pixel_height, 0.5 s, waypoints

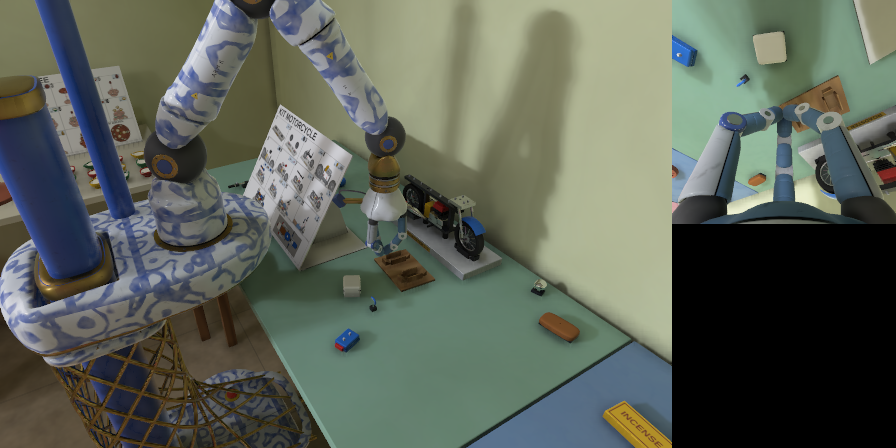R 84 564 773, 1 100 0, 60 0 80, 1, tips 0 -10 145, 9 2 145, -5 4 145. Base. Camera 674, -2 54 84, 100 3 0

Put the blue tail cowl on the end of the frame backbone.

R353287076500396501499t500502500i497500499m503499499 B500500500
